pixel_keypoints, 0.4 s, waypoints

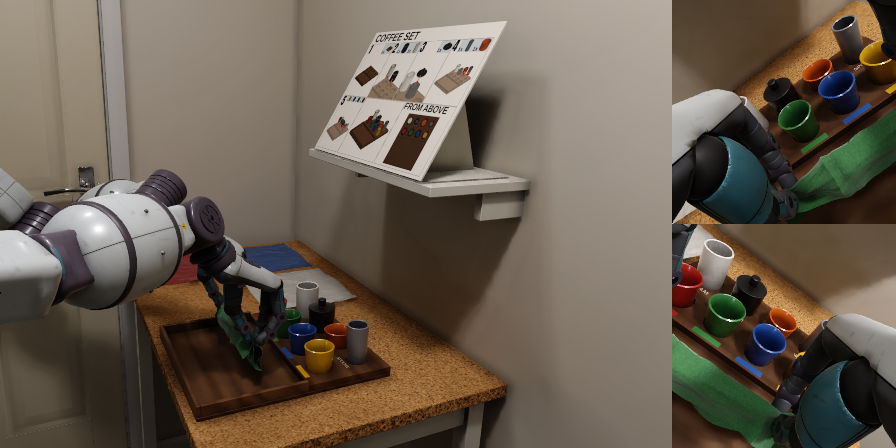R -151 200 1031, -3 97 26, 85 -11 51, 0, tips 21 49 151, 28 68 154, 5 66 153. L -237 156 1189, -3 97 26, -93 7 -37, 0, tips 22 -50 151, 29 -68 154, 5 -67 153. Base. Camera 570, 4 -97 -26

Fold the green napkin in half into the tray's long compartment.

R434572515428664514438660514t504524490i500481492m501493496 L401530516397611515406609515t503476490i500518493m501507497 B500500500
